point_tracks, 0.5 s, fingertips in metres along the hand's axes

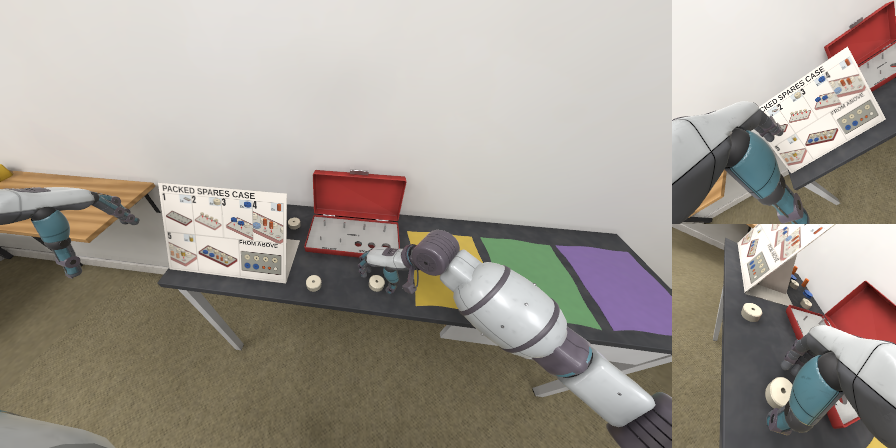R 132 179 736, 0 71 70, -73 -48 49, 71, tips 21 13 154, 30 104 155, 6 104 154. L -499 37 493, 0 71 71, -14 70 -70, 119, tips 21 13 152, 30 -130 154, 6 -130 154. Base. Head 8 45. Camera 1489, 0 -71 -71
0: (381.6, 256.0, 0.651)
1: (388.3, 287.6, 0.714)
2: (364.9, 270.6, 0.758)
3 thumb: (0.021, 0.013, 0.154)
4 index: (0.030, 0.104, 0.155)
5 middle: (0.006, 0.104, 0.154)
10: (53.4, 196.2, 0.408)
11: (71.7, 267.5, 0.445)
12: (127.1, 218.0, 0.542)
13 thumb: (0.021, 0.013, 0.152)
14 index: (0.030, -0.130, 0.154)
15 middle: (0.006, -0.130, 0.154)
base: (0.000, 0.000, 0.000)
head: (0.140, 0.786)

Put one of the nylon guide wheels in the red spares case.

0: (380.8, 260.0, 0.666)
1: (387.5, 290.7, 0.728)
2: (364.5, 273.7, 0.773)
3 thumb: (0.022, 0.012, 0.154)
5 middle: (0.006, 0.105, 0.155)
